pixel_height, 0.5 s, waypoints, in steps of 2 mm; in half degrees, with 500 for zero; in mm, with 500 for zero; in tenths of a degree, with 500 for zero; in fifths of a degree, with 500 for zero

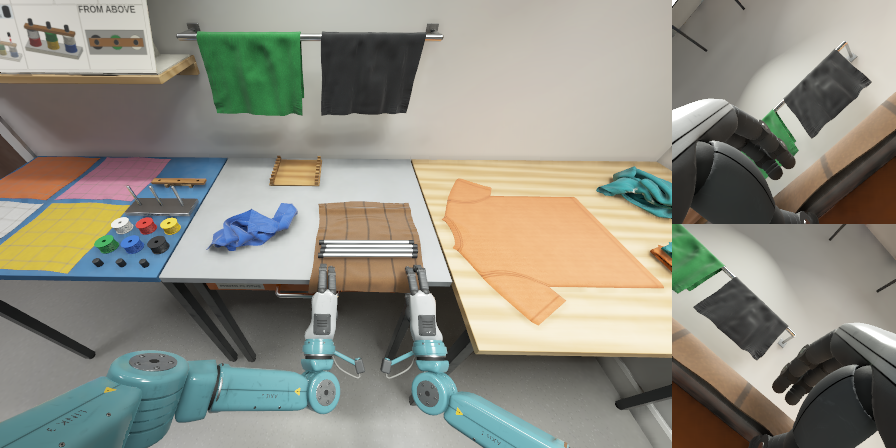R 174 531 341, 1 31 95, 0 -95 31, 41, tips 15 19 124, 21 75 125, 4 75 125. L -18 531 343, 1 31 95, -1 95 -31, 42, tips 15 -19 124, 21 -75 125, 4 -76 125. Base. Head 0 45. Camera 1290, 0 71 71, 100 0 0

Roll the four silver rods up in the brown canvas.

R409281383500500500487t501508499i500495500m500496500 L327281382500500500487t500491499i500506500m500504500 B500500500 E500500
